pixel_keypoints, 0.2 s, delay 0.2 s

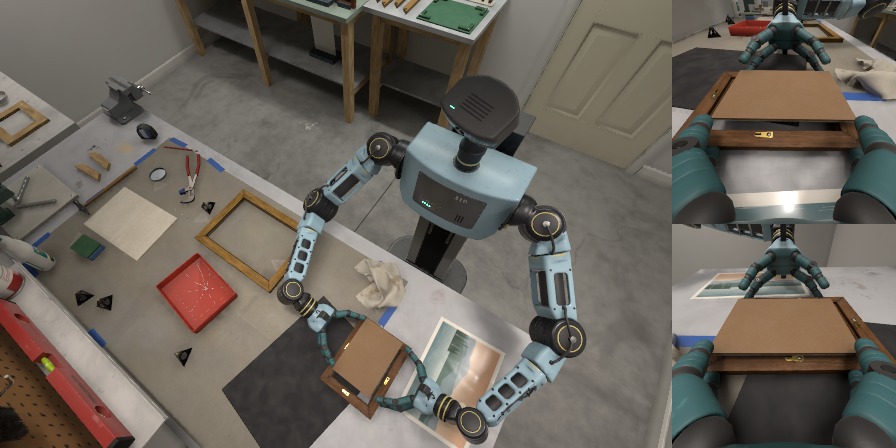R 32 344 977, 76 65 4, -59 71 -38, 112, tips 18 -78 124, 19 78 124, -19 79 123, -19 -79 123. L 165 425 923, -71 -23 66, 59 -71 38, 112, tips 19 78 124, 19 -78 124, -19 -79 123, -19 80 123. Base. Camera 1047, -6 -50 -86

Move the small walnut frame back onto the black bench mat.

R484623510527634507502689508t500500500i500500500m500493503r500510505 L596746511570680509546741511t500501500i500500500m500507504r500490505 B500500500
